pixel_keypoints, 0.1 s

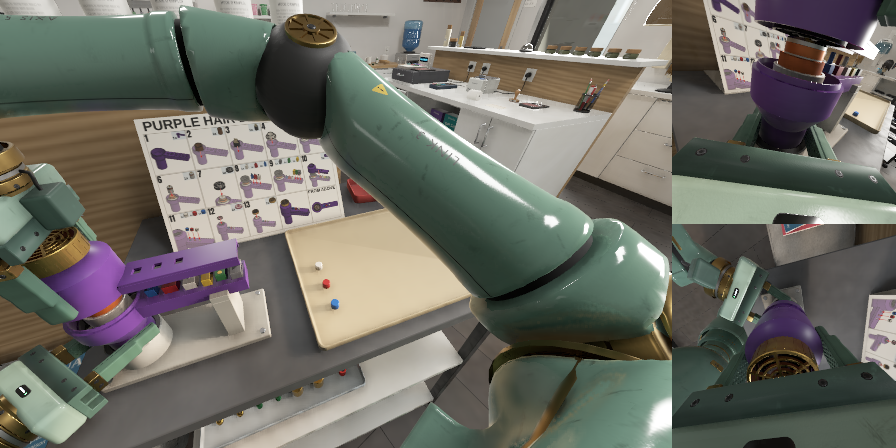R -305 65 284, 1 79 62, -35 -57 74, 84. L -302 151 360, 41 -50 76, 91 26 -32, 53. Base. Head -42 39. Camera 409, 0 -78 -62

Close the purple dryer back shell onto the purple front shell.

R157454512227632527261544495 L187781502313663508286638499 B500500500 E501500
